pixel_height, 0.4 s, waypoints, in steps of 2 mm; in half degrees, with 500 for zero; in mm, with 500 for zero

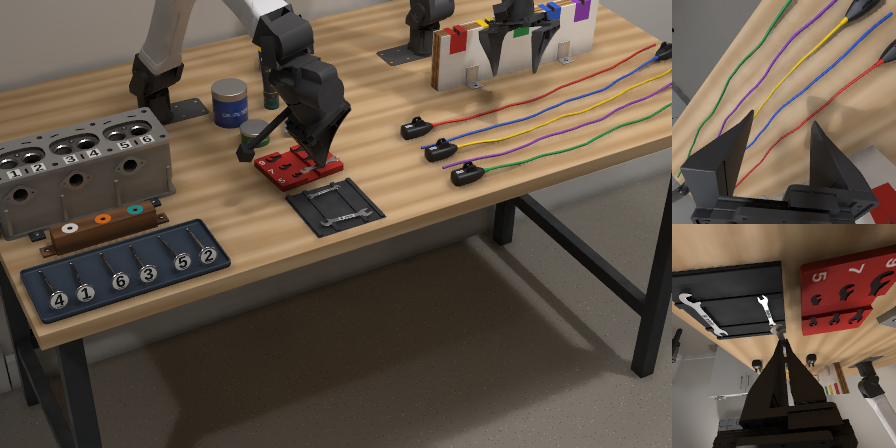R -32 1042 1604, 43 86 28, -57 2 82, 5. L 328 995 1846, 13 93 -35, -86 28 43, 75. Camera 1883, 0 59 81, 100 0 0

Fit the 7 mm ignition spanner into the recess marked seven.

R300148414500502500495
